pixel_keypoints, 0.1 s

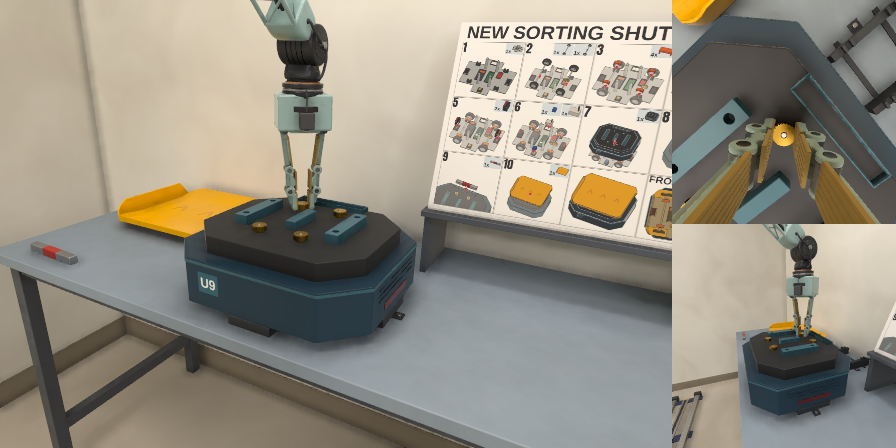R -79 -61 1092, -3 94 34, 97 -6 23, 26. Base. Camera 510, 3 -94 -34

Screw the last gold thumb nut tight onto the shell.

R466386499459460506473462493 B500500500
